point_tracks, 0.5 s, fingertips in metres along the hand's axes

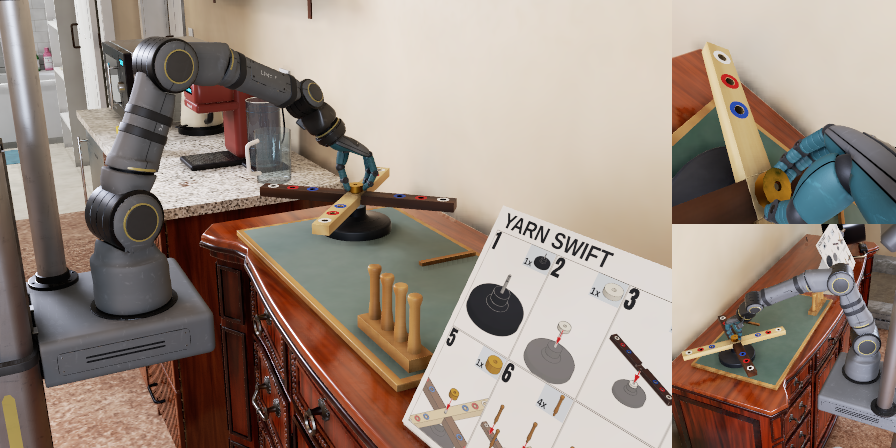R 41 -82 1608, 2 94 33, 97 -9 20, 23, tips 5 21 104, 17 57 105, 4 56 105. Base. Camera 565, -2 -94 -33
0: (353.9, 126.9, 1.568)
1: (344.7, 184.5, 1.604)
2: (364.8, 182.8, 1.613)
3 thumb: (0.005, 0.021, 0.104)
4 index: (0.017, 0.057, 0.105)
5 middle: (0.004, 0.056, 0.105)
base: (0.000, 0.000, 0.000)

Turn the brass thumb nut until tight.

0: (353.4, 126.6, 1.569)
1: (342.1, 184.3, 1.604)
2: (366.2, 182.4, 1.614)
3 thumb: (0.005, 0.015, 0.104)
4 index: (0.016, 0.063, 0.106)
5 middle: (0.004, 0.062, 0.106)
